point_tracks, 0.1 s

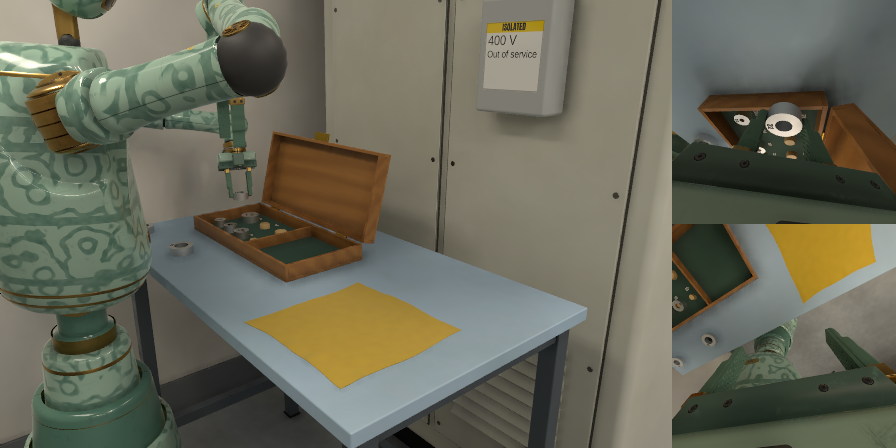R -191 -161 1000, 1 95 30, 38 27 -88, 110. L -288 -94 1646, 12 99 -3, 94 -11 31, 45. Base. Camera 489, -1 -95 -30
0: (226.0, 66.7, 0.964)
1: (223.5, 130.4, 1.058)
2: (238.7, 139.8, 0.943)
10: (234.9, 152.5, 1.650)
11: (250.3, 190.9, 1.656)
12: (228.5, 192.8, 1.636)
base: (0.000, 0.000, 0.000)

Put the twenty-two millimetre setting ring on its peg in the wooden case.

0: (226.1, 66.9, 0.961)
1: (223.6, 130.7, 1.055)
2: (238.9, 140.4, 0.940)
10: (234.9, 152.0, 1.647)
11: (248.7, 190.7, 1.652)
12: (230.3, 192.3, 1.635)
base: (-0.003, -0.026, -0.001)
